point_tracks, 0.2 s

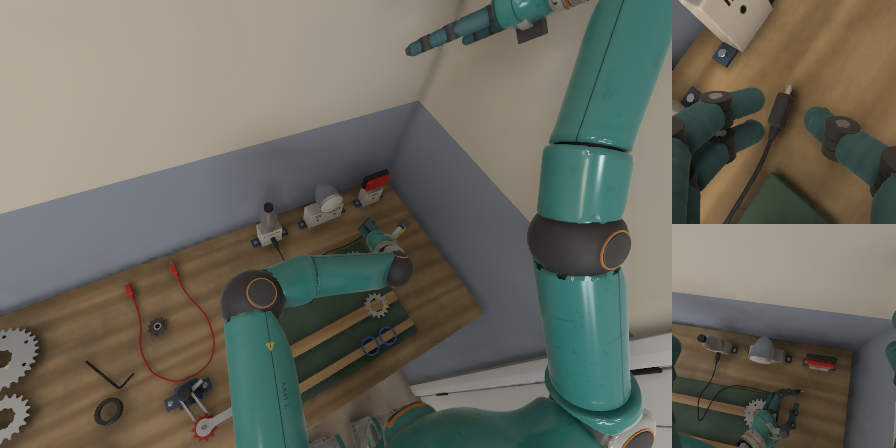R 169 -286 488, -60 -5 80, 72 -47 51, 126, tips 0 -75 146, 12 74 147, -12 74 147. L 108 20 866, -5 -30 95, 76 61 24, 24, tips 0 21 146, 12 -20 146, -12 -20 147. Camera 771, 16 -51 -85
0: (529.1, -2.7, 0.392)
1: (416.4, 46.6, 0.451)
2: (468.5, 29.8, 0.525)
3: (0.000, -0.075, 0.146)
4: (0.012, 0.074, 0.147)
5: (-0.012, 0.074, 0.147)
10: (383.3, 247.0, 0.752)
11: (380.4, 235.3, 0.871)
12: (368.7, 225.6, 0.861)
13: (0.000, 0.021, 0.146)
14: (0.012, -0.020, 0.146)
15: (-0.012, -0.020, 0.147)

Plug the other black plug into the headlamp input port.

0: (528.9, -2.6, 0.392)
1: (416.3, 46.7, 0.451)
2: (468.4, 29.9, 0.525)
10: (380.6, 245.6, 0.754)
11: (379.3, 234.7, 0.873)
12: (367.8, 224.5, 0.863)
